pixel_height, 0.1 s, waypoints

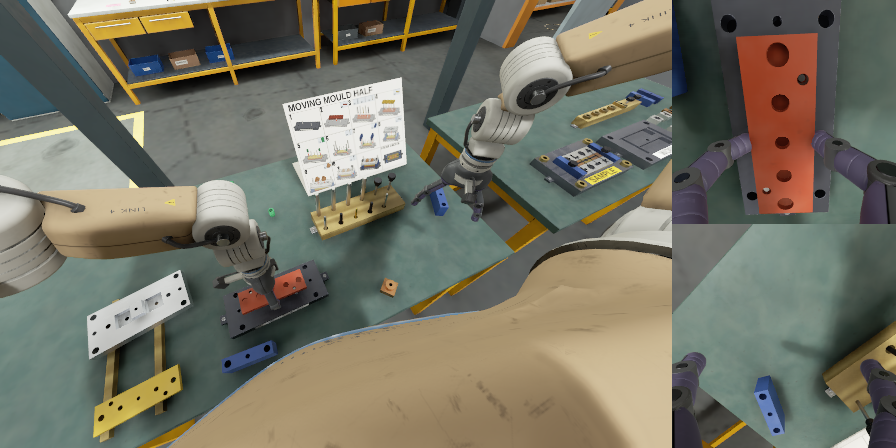R 274 454 351, 0 100 0, -94 0 34, 126, tips 0 -74 146, 0 74 147. L -159 561 181, -1 100 0, -41 0 91, 46, tips 0 30 146, 0 -32 146. Base. Head -24 56. Camera 625, 0 83 56, 100 0 0

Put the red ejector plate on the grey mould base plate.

R444208171t500500500i500500500 L271288063500499500485t500465485i500550475 B500500500
